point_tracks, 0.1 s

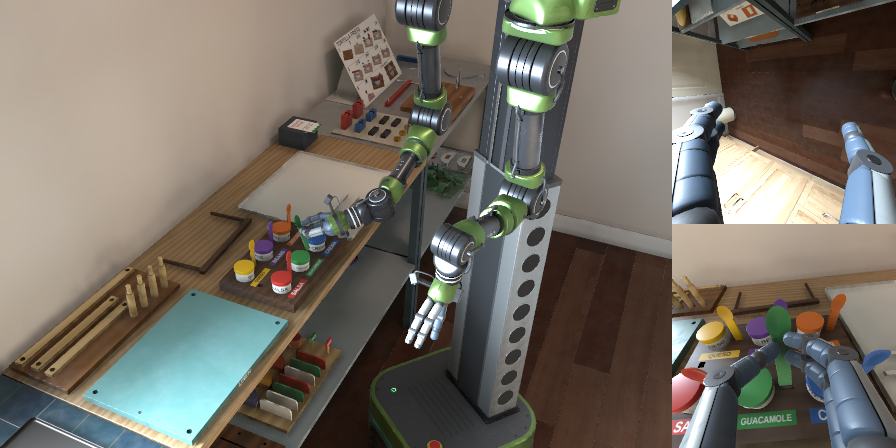R -89 12 2075, -81 13 57, 44 -50 74, 3, tips 0 -12 144, 12 8 145, -12 7 146. L 203 256 1631, -35 93 11, 43 6 90, 126, tips 0 75 145, 12 -74 147, -12 -74 147. Base. Camera 1305, 0 -83 -56
0: (338.1, 221.6, 2.007)
1: (302.4, 229.0, 2.067)
2: (306.2, 225.0, 2.084)
3: (0.000, -0.012, 0.144)
4: (0.012, 0.008, 0.145)
5: (-0.012, 0.007, 0.146)
10: (443.8, 287.0, 1.618)
11: (434.0, 332.9, 1.697)
12: (413.8, 338.4, 1.565)
13: (0.000, 0.075, 0.145)
14: (0.012, -0.074, 0.147)
15: (-0.012, -0.074, 0.147)
base: (0.000, 0.000, 0.000)

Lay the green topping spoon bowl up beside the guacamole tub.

0: (338.1, 227.2, 2.017)
1: (303.0, 234.4, 2.078)
2: (306.2, 230.9, 2.093)
3: (0.000, 0.000, 0.138)
4: (0.012, -0.001, 0.141)
5: (-0.012, -0.004, 0.141)
10: (443.8, 287.0, 1.618)
11: (434.0, 332.9, 1.697)
12: (413.9, 338.4, 1.565)
